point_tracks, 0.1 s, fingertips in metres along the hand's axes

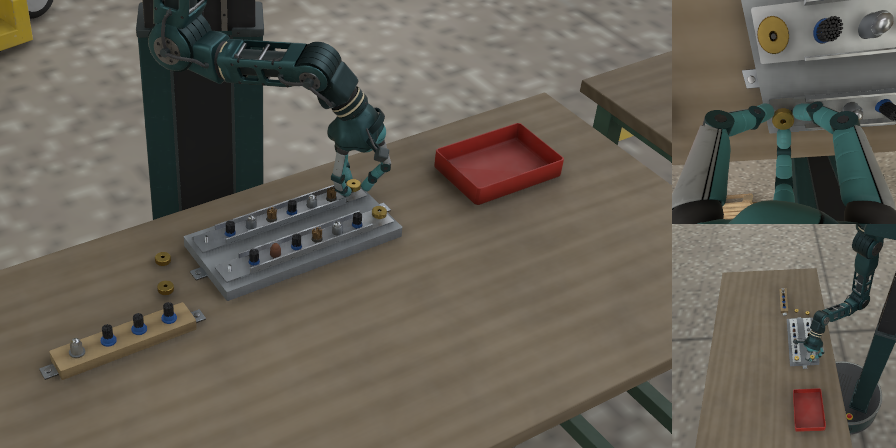R 31 -74 1984, -4 78 63, -100 -8 2, 27, tips 0 -22 152, 18 11 152, -19 11 152. Base. Camera 1229, 4 -78 -63
0: (355.9, 125.2, 1.909)
1: (365.4, 182.4, 1.984)
2: (339.1, 180.5, 1.985)
3 thumb: (0.000, -0.022, 0.152)
4 index: (0.018, 0.011, 0.152)
5 middle: (-0.019, 0.011, 0.152)
base: (0.000, 0.000, 0.000)

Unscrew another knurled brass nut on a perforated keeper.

0: (355.6, 125.0, 1.909)
1: (363.2, 182.7, 1.983)
2: (341.4, 180.3, 1.986)
3 thumb: (0.000, -0.018, 0.152)
4 index: (0.015, 0.009, 0.153)
5 middle: (-0.015, 0.008, 0.153)
